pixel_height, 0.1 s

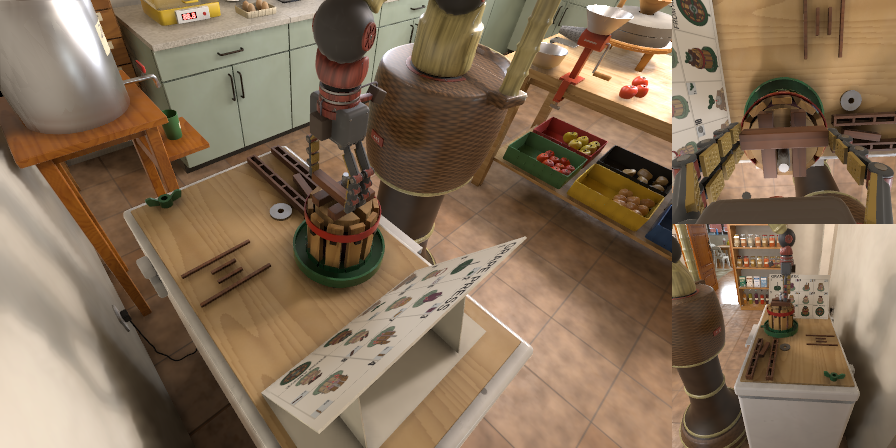R 22 441 507, 1 100 0, -65 0 76, 109. Base. Camera 674, 4 73 68, 100 -6 0

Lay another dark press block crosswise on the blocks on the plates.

R334186233500500500487 B500500500
